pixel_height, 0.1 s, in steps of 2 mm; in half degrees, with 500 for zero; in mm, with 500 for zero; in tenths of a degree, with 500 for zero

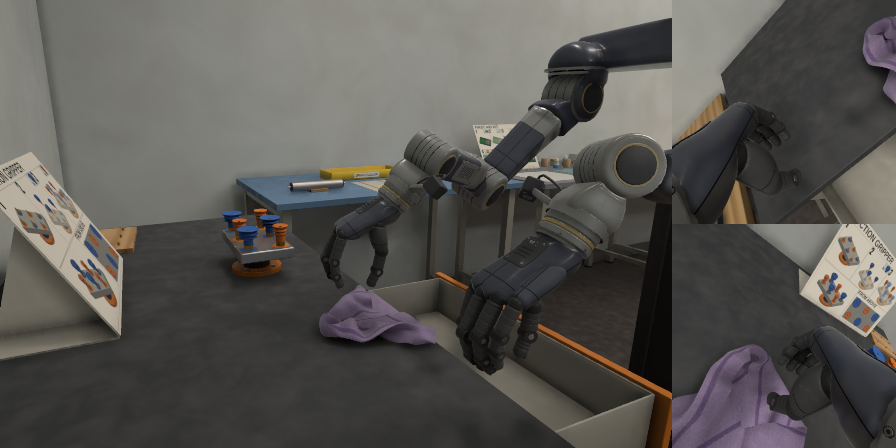R 31 274 714, -7 100 -3, -98 -8 -17, 38, tips 15 20 124, 21 74 126, 4 73 125, -12 74 122, -28 76 109. L 186 271 478, 0 100 0, 97 0 24, 41, tips 15 -19 125, 21 -75 126, 3 -75 126, -12 -75 122, -27 -77 109. Base. Camera 1213, 0 25 97, 100 0 0

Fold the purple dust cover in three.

R359276469502510494501t500500500i500500500m501500500r500500500l500500500 L498348471500500500501t500500500i500500500m500500500r500500500l500501500 B500500500
